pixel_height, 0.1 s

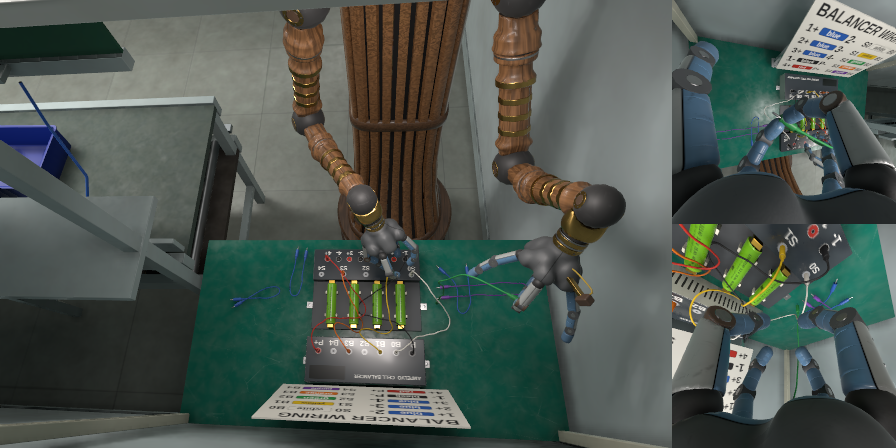R 62 1242 392, 33 87 -37, 94 -35 3, 60, tips 0 -40 179, 40 0 179, 0 40 179, -39 0 178. L 316 968 202, -35 82 -46, -55 -57 -61, 4, tips 0 12 162, 116 0 177, 1 -13 162, -116 0 177. Base. Camera 1466, -9 92 39, 99 10 0

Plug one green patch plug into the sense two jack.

R396262224500500500501t500500500i499500500m500499500r500500500 L518302501495514492496t500488491i501500499m499518486r499500499 B500500500
